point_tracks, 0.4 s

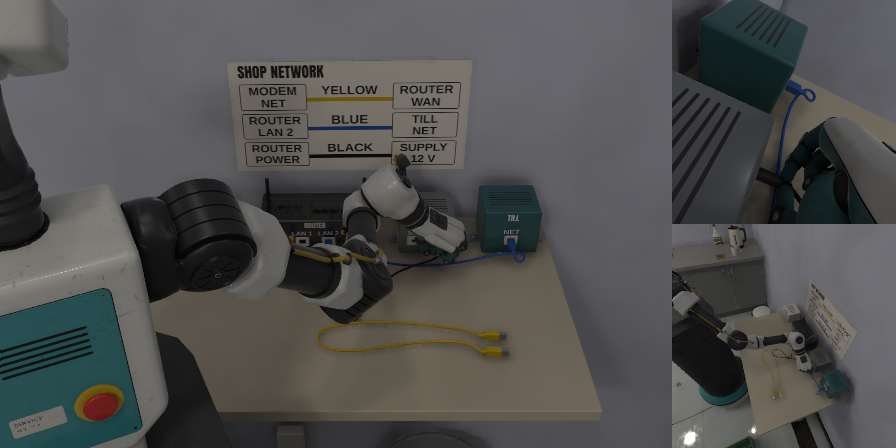R 206 63 1561, 4 67 75, 99 5 -10, 0, tips 16 38 106, 19 54 108, 6 45 62, -10 43 56, -22 42 50. Base. Camera 994, -2 -81 -59
0: (444.6, 213.7, 1.472)
1: (435.5, 254.9, 1.562)
2: (445.8, 255.5, 1.560)
3: (0.016, 0.038, 0.106)
4: (0.019, 0.054, 0.108)
5: (0.006, 0.045, 0.062)
6: (-0.010, 0.043, 0.056)
7: (-0.022, 0.042, 0.050)
base: (0.000, 0.000, 0.000)

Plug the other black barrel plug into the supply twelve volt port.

0: (442.7, 209.3, 1.478)
1: (433.6, 250.5, 1.568)
2: (443.9, 251.0, 1.566)
3: (0.019, 0.051, 0.098)
4: (0.022, 0.041, 0.099)
